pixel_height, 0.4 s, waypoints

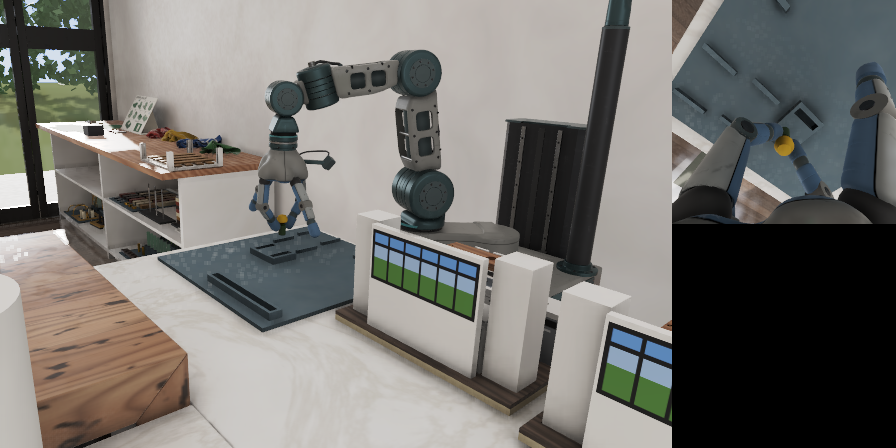R -107 323 1119, -1 100 0, -76 -1 -65, 12, tips 0 -15 158, 114 0 146, 0 16 158, -116 0 144. Base. Camera 404, 1 28 96, 100 -3 0

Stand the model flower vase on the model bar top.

R319219105500500499488t500504498i498500501m500493497r504500503 B500500500
